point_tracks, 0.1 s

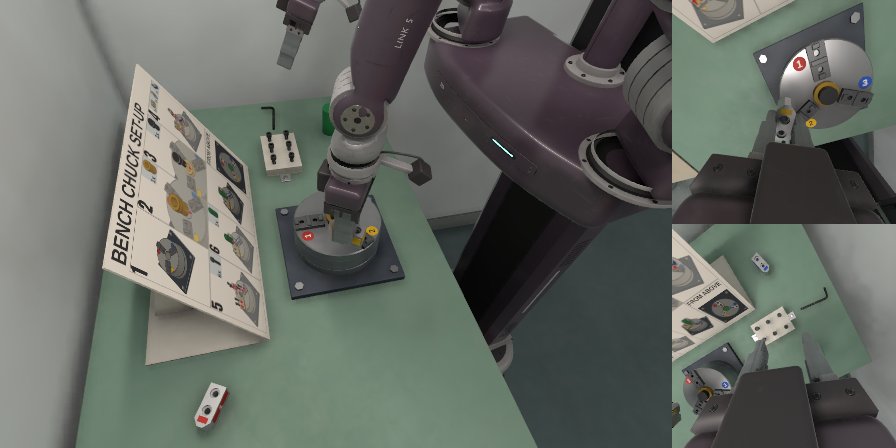R -93 -336 777, -38 55 74, 13 -76 63, 50. L 18 5 619, -4 64 77, 32 -72 62, 24. Base. Camera 624, 4 -63 -77
0: (307.8, -8.1, 0.688)
1: (283.9, 61.1, 0.755)
2: (291.2, 43.6, 0.799)
10: (352.1, 169.0, 0.527)
11: (350.4, 216.2, 0.633)
12: (341.8, 236.4, 0.606)
base: (0.000, 0.000, 0.000)

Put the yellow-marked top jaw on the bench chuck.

0: (307.9, -8.2, 0.688)
1: (284.0, 61.0, 0.755)
2: (291.2, 43.6, 0.799)
10: (361.2, 155.5, 0.546)
11: (360.4, 206.5, 0.648)
12: (348.5, 218.6, 0.630)
